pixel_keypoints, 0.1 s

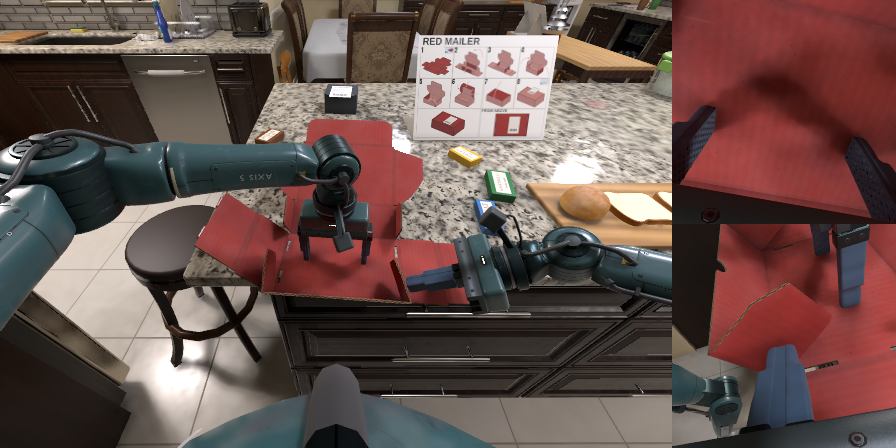R 129 97 465, -88 27 40, 13 -67 73, 0. L -1 60 551, 0 70 71, -100 -6 7, 99. Base. Head 0 43. Camera 1349, 0 -73 -68

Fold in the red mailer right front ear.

R681566502599595500597580500 L499487522467549518530556519 B500500500
